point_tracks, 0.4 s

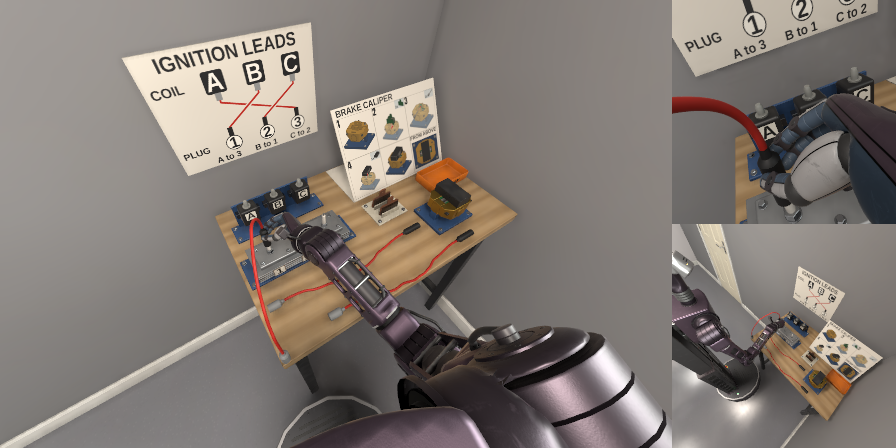R -172 21 667, -84 31 45, 3 -79 61, 11, tips 13 25 105, 20 50 106, 4 48 105, -8 36 47, -18 35 42. Base. Head -23 51. Camera 676, 0 -62 -78
0: (303.5, 215.9, 0.612)
1: (264.6, 236.7, 0.657)
2: (267.1, 226.6, 0.676)
3: (0.013, 0.025, 0.105)
4: (0.020, 0.050, 0.106)
5: (0.004, 0.048, 0.105)
6: (-0.008, 0.036, 0.047)
7: (-0.018, 0.035, 0.042)
base: (0.000, 0.000, 0.000)
head: (-0.407, 0.897)

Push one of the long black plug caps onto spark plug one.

0: (304.9, 222.7, 0.630)
1: (267.4, 240.8, 0.678)
2: (268.9, 234.4, 0.690)
3: (0.016, 0.058, 0.089)
4: (0.017, 0.031, 0.098)
5: (0.004, 0.032, 0.095)
7: (-0.018, 0.035, 0.043)
head: (-0.405, 0.895)
